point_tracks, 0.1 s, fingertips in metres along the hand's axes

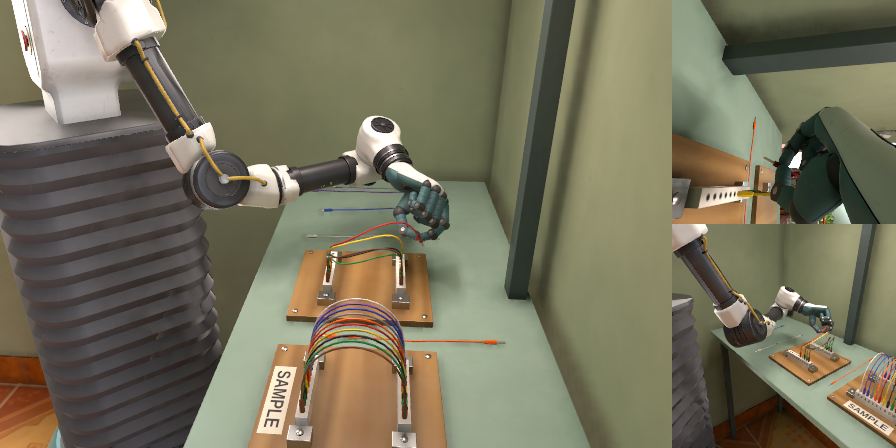R 138 29 926, -19 92 -34, 86 -1 -50, 0, tips 18 38 107, 19 52 109, 6 45 63, -10 43 57, -22 41 52. Base. Camera 513, -1 -90 -44
0: (427.9, 175.7, 0.967)
1: (412.7, 240.3, 0.931)
2: (424.0, 240.3, 0.921)
3 thumb: (0.018, 0.038, 0.107)
4 index: (0.019, 0.052, 0.109)
5 middle: (0.006, 0.045, 0.063)
6 ring: (-0.010, 0.043, 0.057)
7 little: (-0.022, 0.041, 0.052)
base: (0.000, 0.000, 0.000)

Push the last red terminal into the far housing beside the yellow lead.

0: (421.1, 181.5, 0.980)
1: (407.6, 242.1, 0.929)
2: (419.4, 242.0, 0.921)
3 thumb: (0.022, 0.062, 0.089)
4 index: (0.025, 0.030, 0.090)
6 ring: (-0.010, 0.043, 0.056)
